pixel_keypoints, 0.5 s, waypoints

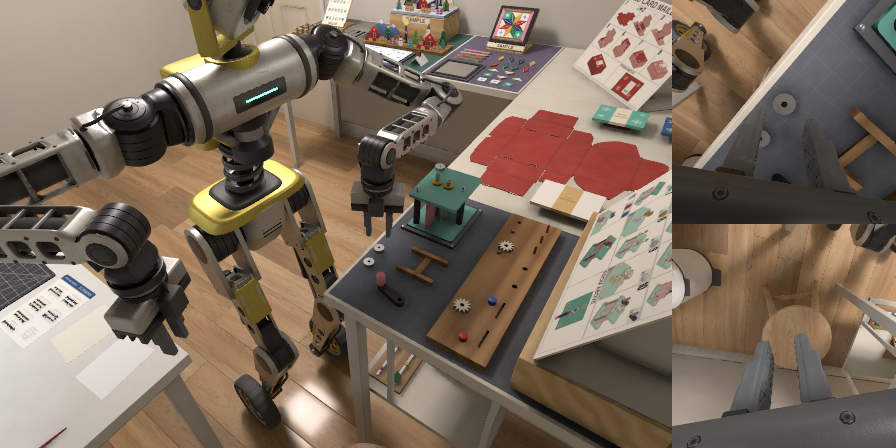R -241 171 634, 8 76 65, 26 -64 72, 20. L 97 15 973, 8 75 65, 98 6 -19, 33. Base. Camera 715, -8 -76 -65

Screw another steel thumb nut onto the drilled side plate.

R309590500 L541455514553518512530516512 B500500500
